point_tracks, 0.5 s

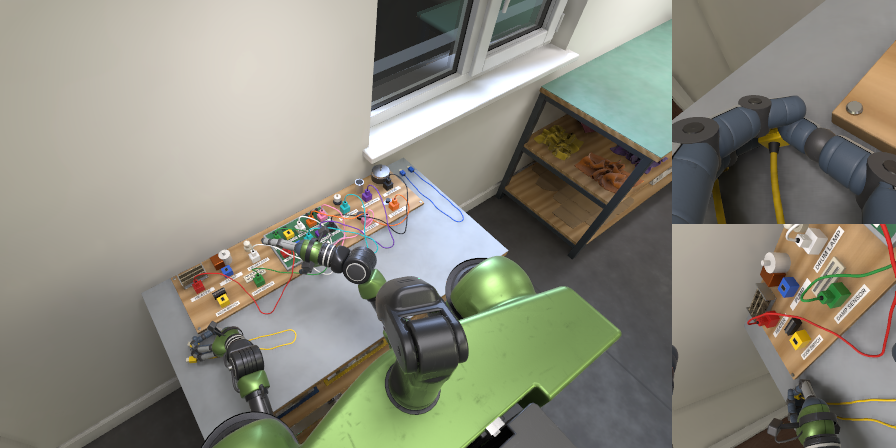R -139 87 1156, -68 10 72, 65 54 53, 126, tips 0 -75 146, 12 74 146, -12 74 146. L -411 349 1224, -89 15 43, 27 -59 76, 0, tips 0 5 141, 12 3 141, -12 -18 147. Base. Camera 1995, -2 -61 -79
0: (312.9, 251.9, 1.069)
1: (265.9, 240.7, 1.117)
2: (303.4, 266.9, 1.195)
3: (0.000, -0.075, 0.146)
4: (0.012, 0.074, 0.146)
5: (-0.012, 0.074, 0.146)
10: (227.4, 340.2, 1.172)
11: (197.6, 338.5, 1.231)
12: (194.0, 344.0, 1.216)
13: (0.000, 0.005, 0.141)
14: (0.012, 0.003, 0.141)
15: (-0.012, -0.018, 0.147)
base: (0.000, 0.000, 0.000)

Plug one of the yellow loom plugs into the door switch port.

0: (312.7, 251.9, 1.069)
1: (265.7, 240.7, 1.117)
2: (303.2, 266.9, 1.195)
3: (0.000, -0.075, 0.145)
10: (224.9, 337.2, 1.151)
11: (196.7, 337.3, 1.216)
12: (193.2, 343.0, 1.201)
13: (0.000, -0.020, 0.125)
14: (0.012, 0.019, 0.131)
15: (-0.012, 0.020, 0.126)
